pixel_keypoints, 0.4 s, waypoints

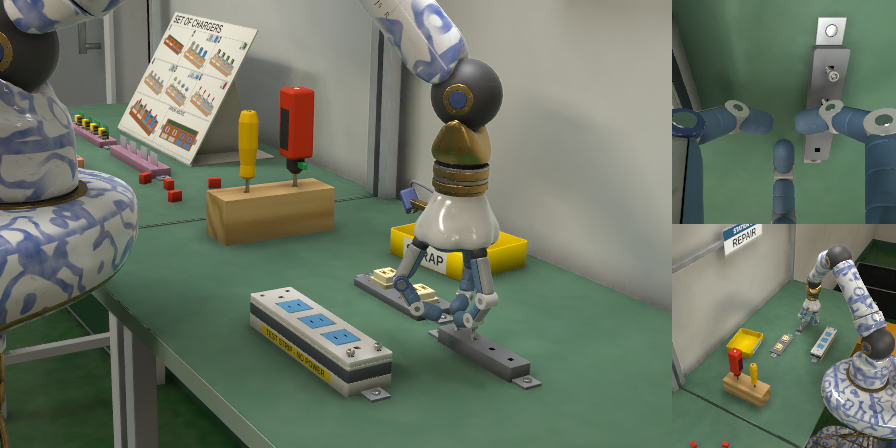R 127 106 1116, -3 96 29, 100 2 3, 20, tips 0 -18 133, 16 9 133, -16 9 133. Base. Camera 467, 3 -96 -28

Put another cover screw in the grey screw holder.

R549504443527666444561667444i500500500m500500500 B500500500
